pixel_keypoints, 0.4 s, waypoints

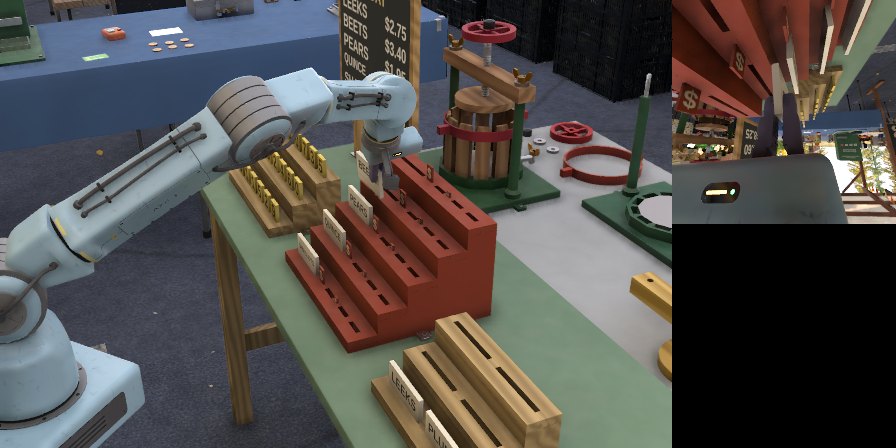R 75 -92 1548, -5 61 79, -92 27 -27, 6. Base. Camera 893, -3 -88 -48

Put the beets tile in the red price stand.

R560358529558420527548425528 B500500500
